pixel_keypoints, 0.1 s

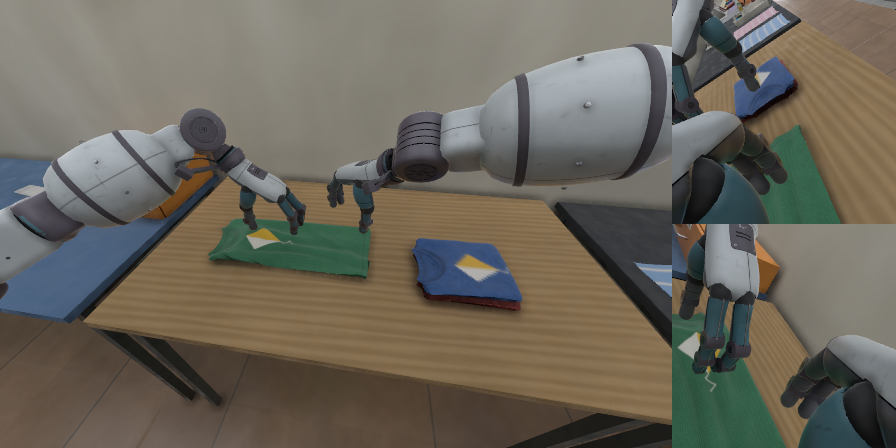R 32 -27 591, -8 69 72, -58 -62 53, 87, tips 21 5 153, 30 112 154, 5 112 154. L -159 3 618, 1 77 64, -100 -5 7, 87, tips 21 -5 153, 30 -112 155, 6 -112 154. Base. Head 8 40. Camera 1337, 0 -77 -64

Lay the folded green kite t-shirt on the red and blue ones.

R506418543517498538487460535t500499500i500501500m500501500 L429440503416499503459502502t500501500i500500500m500500500 B500500500
